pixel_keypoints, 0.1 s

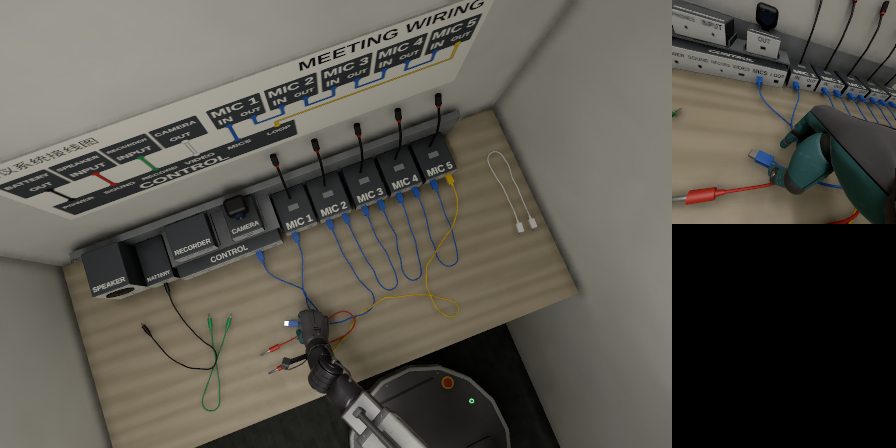R -100 277 1335, -34 17 92, 7 -98 21, 13, tips 15 25 122, 15 70 123, 6 36 87, -9 31 78, -19 32 70. Base. Camera 1404, 0 -18 -98

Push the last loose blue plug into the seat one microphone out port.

R474648503462659502463636503t500499500i500500500m500500500r500500500l500500501
